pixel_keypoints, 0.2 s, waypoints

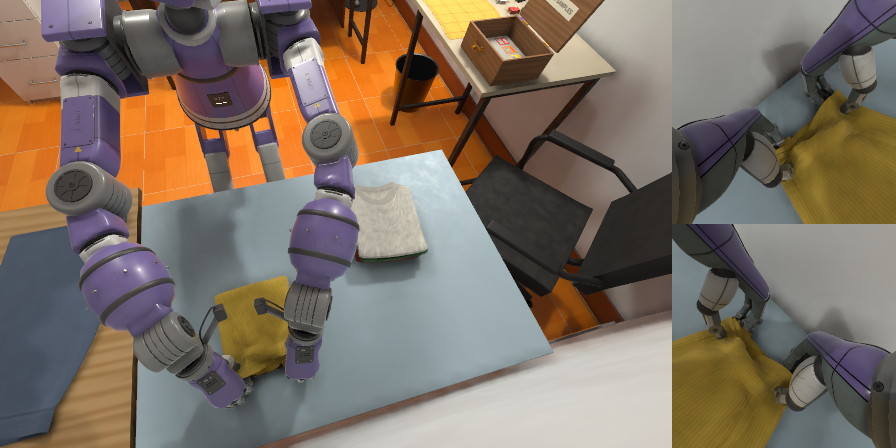R -205 313 662, -5 27 96, 56 80 -20, 17, tips 16 35 122, 21 66 124, 4 69 125, -13 67 122. L -91 280 686, -17 23 96, -3 -97 23, 17, tips 16 -35 122, 21 -65 124, 4 -68 124, -13 -67 122. Base. Camera 758, 4 -48 -88

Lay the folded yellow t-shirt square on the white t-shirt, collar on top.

R386739501399707501406727504t500503499i500498500m500497499r500497500 L461705503458677502458698506t500496499i500503499m500503500r500504500
